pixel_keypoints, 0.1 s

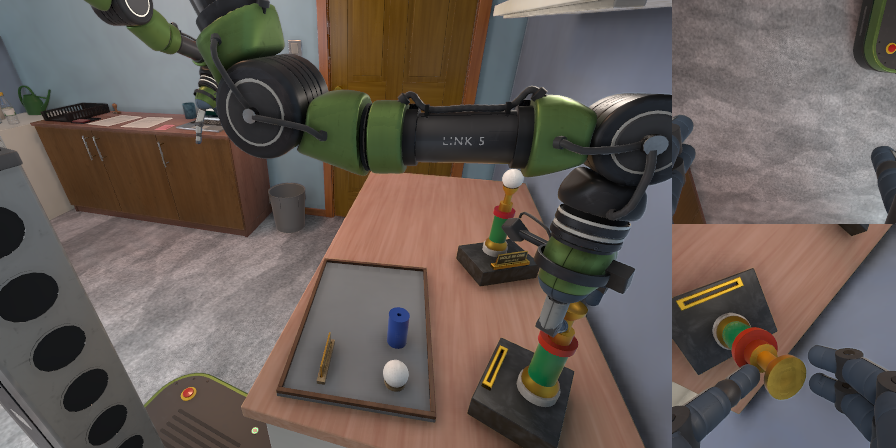R 303 107 437, 43 60 68, 69 -70 18, 36, tips 0 -27 146, 12 26 146, -12 26 147. L -420 -313 1176, 2 87 50, -44 46 -77, 126, tips 0 75 145, 12 -74 147, -12 -74 147. Base. Camera 535, -2 -86 -50

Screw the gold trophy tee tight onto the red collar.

R738550499722645502744601498t500505500i500496500m500496500 L371310500363372500393357500 B500500500
